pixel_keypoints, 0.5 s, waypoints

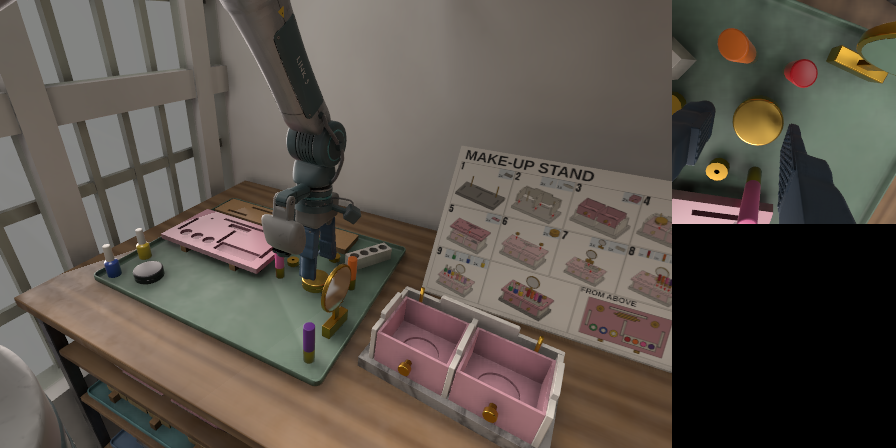R -51 90 709, -8 91 42, -46 34 -82, 64. Base. Camera 483, 4 -87 -49

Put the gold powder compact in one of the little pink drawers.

R475504518482572517461602519 B500500500
